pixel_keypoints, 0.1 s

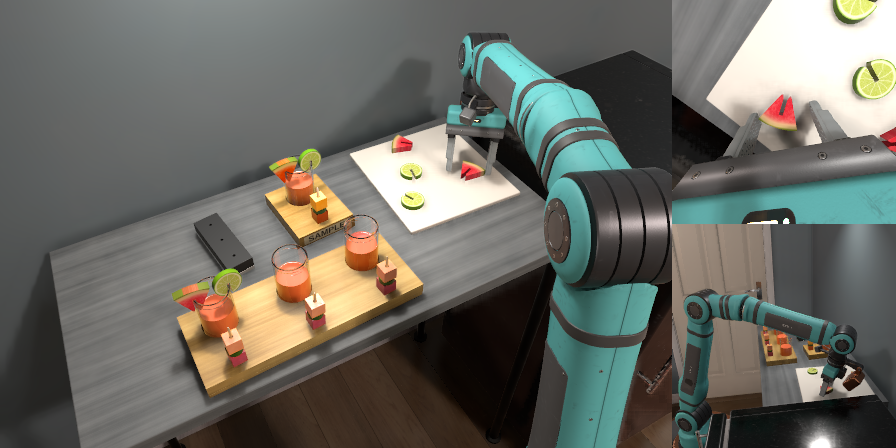R 275 -119 1128, -1 87 50, -98 -12 18, 68. Base. Camera 1625, -5 -71 -70

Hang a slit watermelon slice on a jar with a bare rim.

R639330500647416502615411498 B500500500
